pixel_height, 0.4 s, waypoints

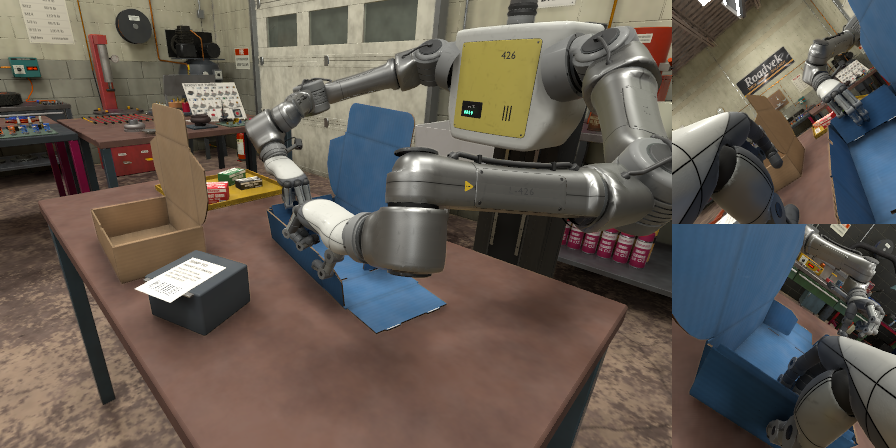R -84 330 853, 11 99 -11, 51 -15 -85, 20, tips 15 31 133, 26 67 134, 7 67 134, -11 47 60. L -46 278 563, -42 79 45, 55 62 -57, 27, tips 15 -20 122, 17 -81 123, 6 -47 80, -11 -43 71. Base. Camera 383, 0 38 93, 100 -1 0

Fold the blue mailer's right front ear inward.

R299215053500500500485t492534485i498487495m499487495r500499501 L306259088500500500501t501501500m500500500r500500500 B500500500
